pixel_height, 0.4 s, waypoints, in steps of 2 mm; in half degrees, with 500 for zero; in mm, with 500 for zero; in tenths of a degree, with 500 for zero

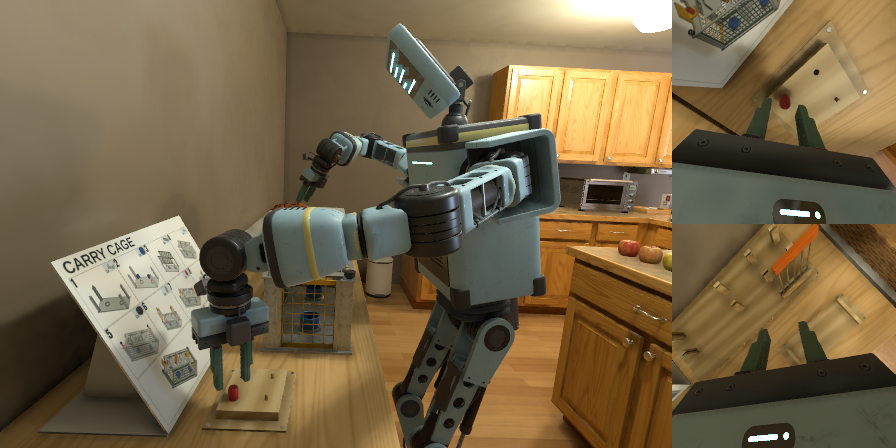R -117 149 1355, -44 86 25, 49 1 87, 40. L -155 359 544, 1 100 0, 82 -1 57, 34. Base. Camera 1270, 1 17 98, 100 -5 0

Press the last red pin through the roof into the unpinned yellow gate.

R302198560 L232391442500500501500 B500500500
